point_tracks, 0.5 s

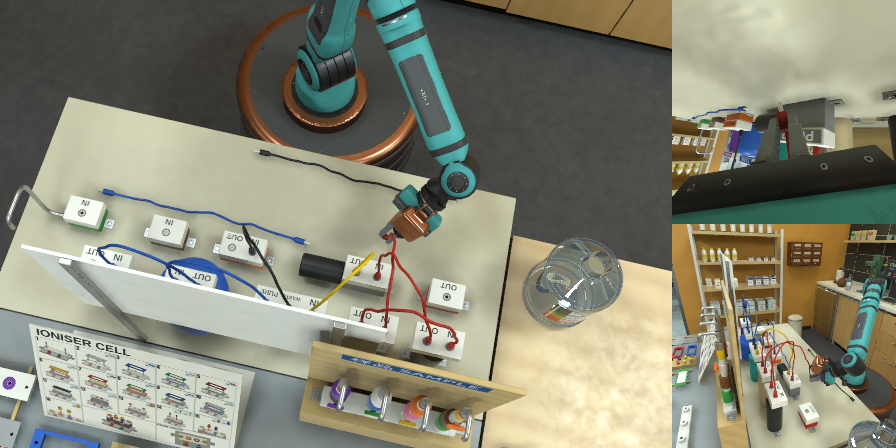R 119 26 1742, -68 59 44, 68 73 9, 12. Base. Camera 2494, 5 -33 -94
0: (424.4, 203.2, 1.689)
1: (381.7, 229.1, 1.740)
2: (391.2, 239.2, 1.743)
base: (0.000, 0.000, 0.000)

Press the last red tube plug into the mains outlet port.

0: (460.9, 225.7, 1.639)
1: (430.2, 269.5, 1.672)
2: (438.1, 273.9, 1.671)
